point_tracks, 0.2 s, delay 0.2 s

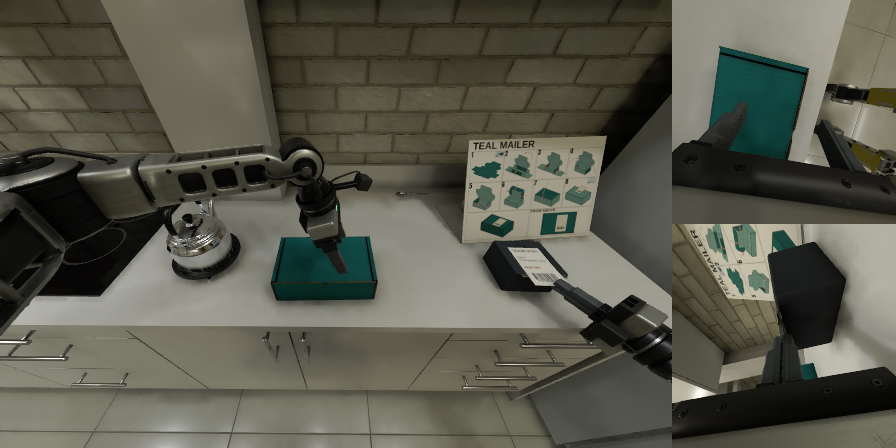R 493 137 491, -43 -56 71, 2 78 63, 0. L 10 53 473, 31 71 63, 2 66 -75, 88. Base. Head 0 41. Camera 1325, 0 -75 -66
0: (635.5, 335.8, 0.406)
1: (562.9, 282.7, 0.485)
2: (557.3, 288.3, 0.498)
10: (319.8, 204.9, 0.397)
11: (340.7, 269.0, 0.432)
12: (339.1, 230.7, 0.513)
base: (0.000, 0.000, 0.000)
head: (0.000, 0.721)

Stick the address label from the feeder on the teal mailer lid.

0: (678.9, 342.2, 0.354)
1: (589.2, 281.8, 0.433)
2: (582.3, 288.0, 0.445)
10: (319.6, 204.8, 0.397)
11: (340.6, 269.0, 0.432)
12: (339.0, 230.6, 0.513)
